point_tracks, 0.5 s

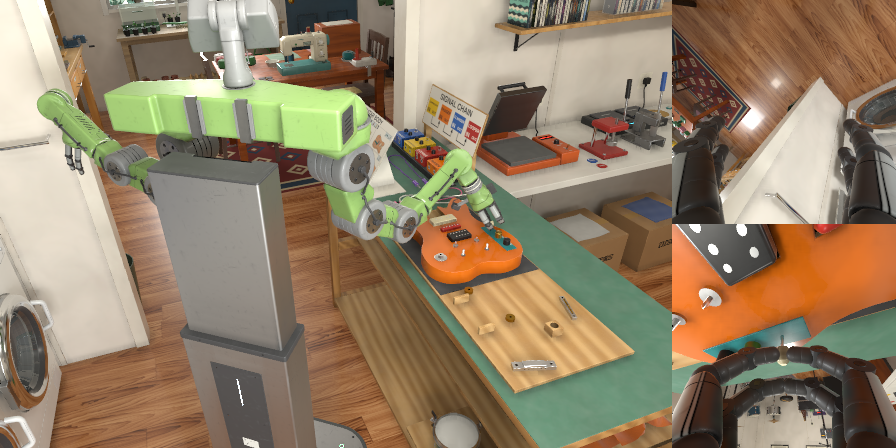R 510 -4 1627, 58 70 40, 6 -53 84, 6, tips 19 -11 130, 18 11 131, -18 6 130, -18 -6 130. L -826 -241 1726, -2 43 90, -45 80 -39, 126, tips 18 74 147, 18 -74 147, -18 -74 147, -18 74 147. Base. Camera 966, -5 -85 -52
0: (477.5, 194.2, 1.579)
1: (496.2, 223.8, 1.617)
2: (494.6, 219.5, 1.638)
3: (0.019, -0.011, 0.130)
4: (0.018, 0.011, 0.131)
5: (-0.018, 0.006, 0.130)
6: (-0.018, -0.006, 0.130)
10: (74.2, 130.4, 1.618)
11: (75.9, 168.0, 1.698)
12: (103.6, 135.7, 1.755)
13: (0.018, 0.074, 0.147)
14: (0.018, -0.074, 0.147)
15: (-0.018, -0.074, 0.147)
16: (-0.018, 0.074, 0.147)
base: (0.000, 0.000, 0.000)

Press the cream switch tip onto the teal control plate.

0: (477.4, 195.1, 1.582)
1: (496.1, 224.1, 1.621)
2: (494.9, 220.8, 1.638)
3: (0.019, -0.005, 0.127)
4: (0.018, 0.000, 0.125)
5: (-0.018, -0.003, 0.125)
6: (-0.018, 0.003, 0.125)
10: (74.3, 130.3, 1.618)
11: (76.0, 168.0, 1.698)
12: (103.7, 135.7, 1.755)
